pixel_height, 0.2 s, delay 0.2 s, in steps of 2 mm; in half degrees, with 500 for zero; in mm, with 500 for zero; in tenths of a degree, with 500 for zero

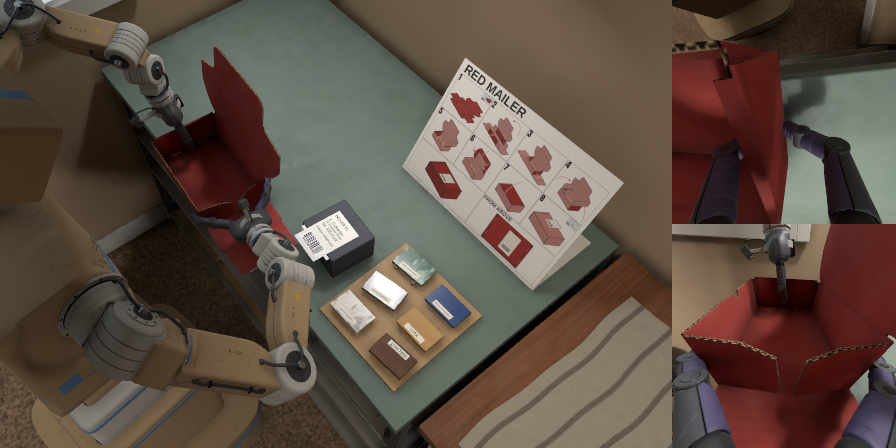R -247 1186 821, -54 25 81, 83 0 55, 126, tips 0 -89 137, 0 97 132. L -367 1204 1002, 20 98 -3, -53 14 84, 3, tips 0 5 143, 0 -14 144. Base. Camera 1985, 0 84 53, 100 0 0

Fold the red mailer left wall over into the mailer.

R227197399t500504502i500495503 L187140391507499496497t500497499i500512494 B500500500
